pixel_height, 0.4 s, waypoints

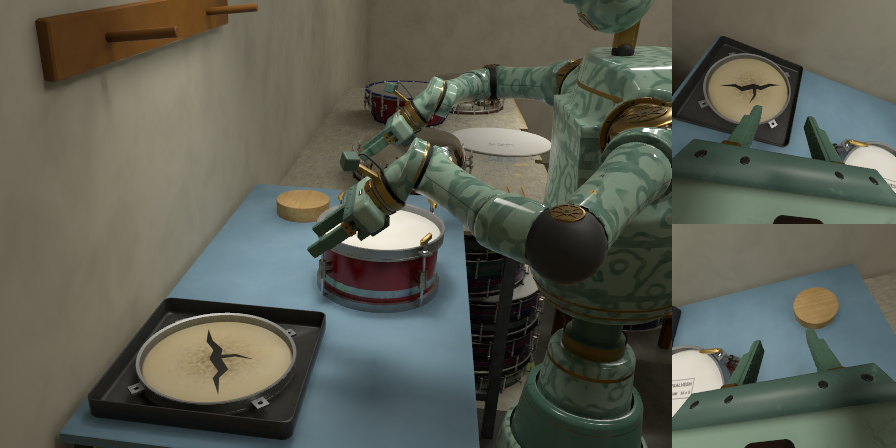R 83 439 1490, -75 65 11, 14 -1 99, 60. L -19 440 981, -76 64 12, 8 -9 99, 60. Base. Camera 649, 1 39 92, 100 -2 0

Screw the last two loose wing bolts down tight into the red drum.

done
